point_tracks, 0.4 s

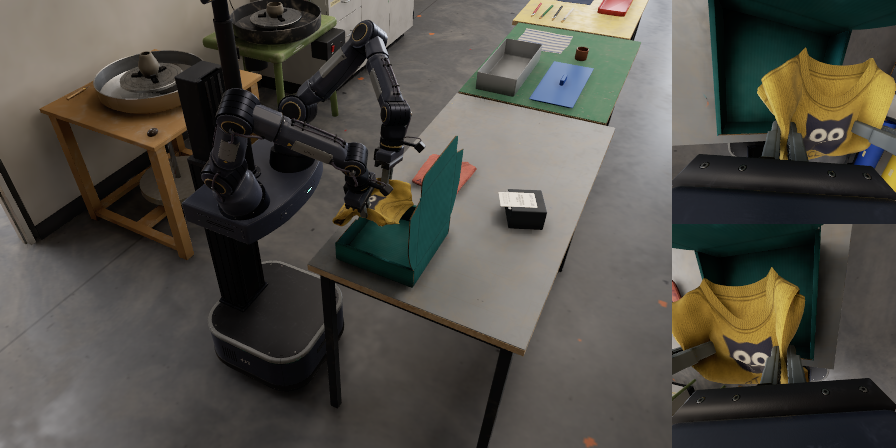R 84 -36 1618, 17 57 80, -44 77 -46, 8. L 150 -115 1708, -9 90 44, -46 35 -82, 8. Base. Camera 1221, -4 -76 -65
0: (358.5, 184.2, 1.522)
1: (366.1, 206.8, 1.624)
2: (362.1, 214.2, 1.611)
10: (389.8, 147.4, 1.655)
11: (382.7, 186.5, 1.696)
12: (386.3, 183.8, 1.719)
base: (0.000, 0.000, 0.000)

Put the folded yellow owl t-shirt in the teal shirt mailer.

0: (361.1, 184.0, 1.524)
1: (368.5, 206.5, 1.626)
2: (364.5, 213.9, 1.613)
10: (392.3, 147.3, 1.657)
11: (385.2, 186.3, 1.698)
12: (388.7, 183.6, 1.720)
